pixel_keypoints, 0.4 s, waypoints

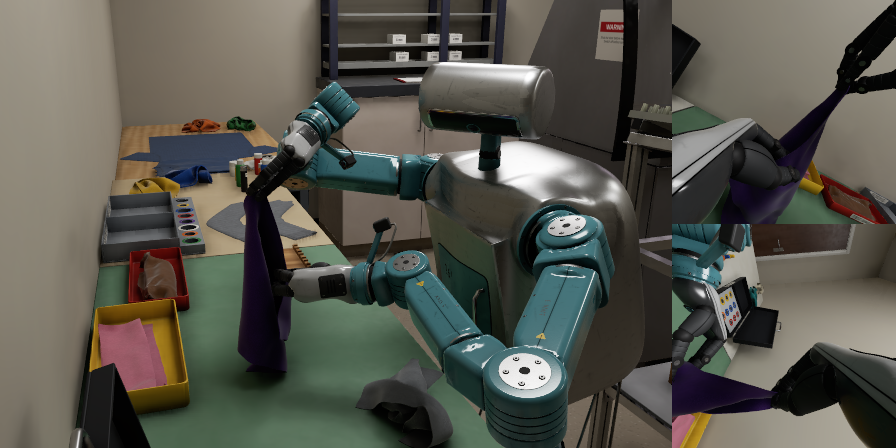R -121 -50 1044, -70 71 -3, 7 3 -100, 0, tips 13 39 125, 21 48 125, 4 50 127. L -85 87 1089, -57 0 82, 81 -18 56, 0, tips 19 -39 125, 23 -54 127, 4 -49 125. Base. Camera 589, 0 -95 -31

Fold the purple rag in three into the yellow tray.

R476369500424449502423449497t504523491i499487494m500490495 L488588501453578501443582501t497494498i499508497m500501500 B500500500
